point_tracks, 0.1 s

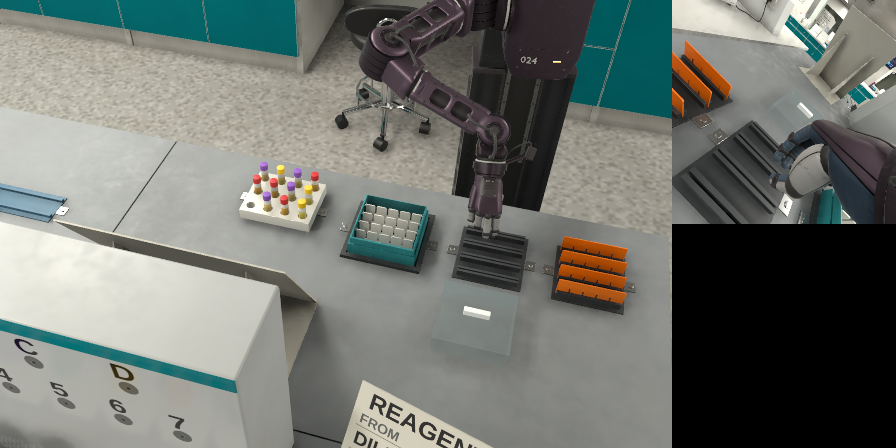R 312 8 1492, 6 67 74, -17 73 -66, 13, tips 12 27 104, 20 52 105, 5 53 105, -9 34 56, -18 33 50. Base. Camera 1158, -1 -70 -72
0: (494.7, 185.0, 1.404)
1: (488.8, 221.1, 1.503)
2: (488.3, 233.1, 1.481)
3: (0.012, 0.027, 0.104)
4: (0.020, 0.052, 0.105)
5: (0.005, 0.053, 0.105)
6: (-0.009, 0.034, 0.056)
7: (-0.018, 0.033, 0.050)
base: (0.000, 0.000, 0.000)

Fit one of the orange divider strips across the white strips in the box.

0: (529.1, 185.4, 1.402)
1: (520.1, 222.2, 1.500)
2: (519.3, 233.9, 1.479)
7: (-0.018, 0.033, 0.049)
